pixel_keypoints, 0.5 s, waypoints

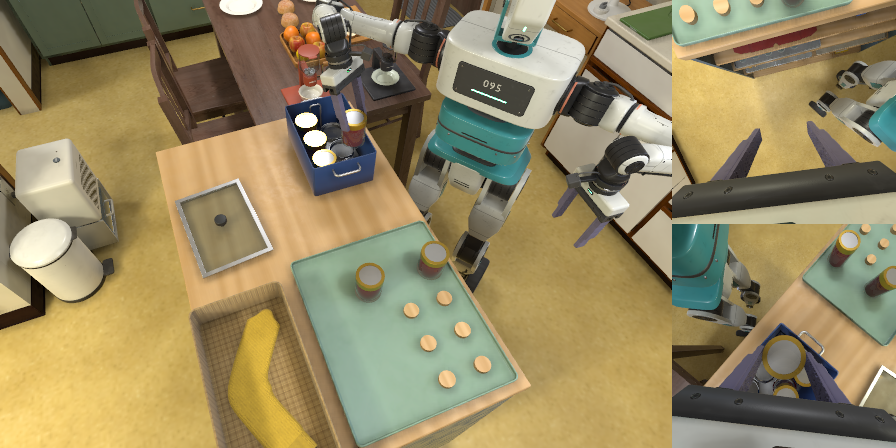R 50 -302 1239, 23 70 68, -60 65 -46, 73. L 584 9 1082, 0 57 82, -29 -79 54, 84. Base. Camera 1068, 0 -57 -82

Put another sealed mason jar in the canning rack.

R507320554524360548507383553 L754460500719480500743529500 B500500500
